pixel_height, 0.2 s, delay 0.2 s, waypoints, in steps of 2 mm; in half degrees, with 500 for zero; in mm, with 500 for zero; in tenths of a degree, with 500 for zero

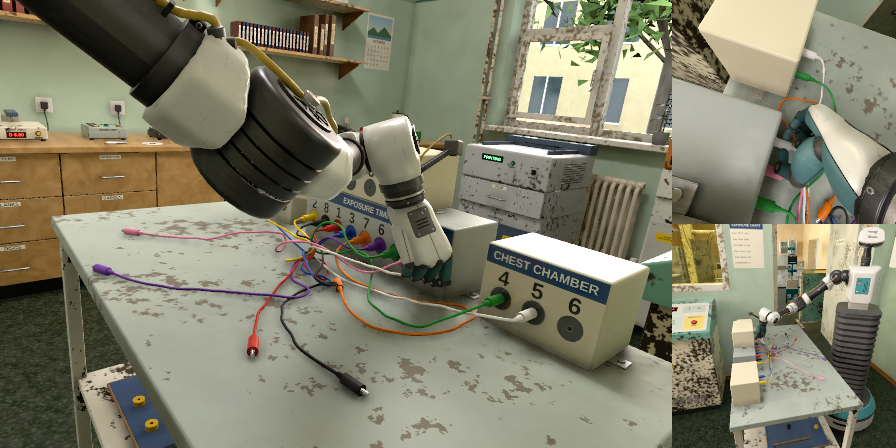R 163 272 699, 7 84 53, 48 44 -76, 5, tips 16 32 107, 18 60 108, 6 45 63, -10 43 56, -22 42 51. Base. Camera 1109, 2 27 96, 100 -8 0

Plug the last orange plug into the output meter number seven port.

R422274418499500500505t501497500i499505500m500499510r500497508l500498504 B500500500
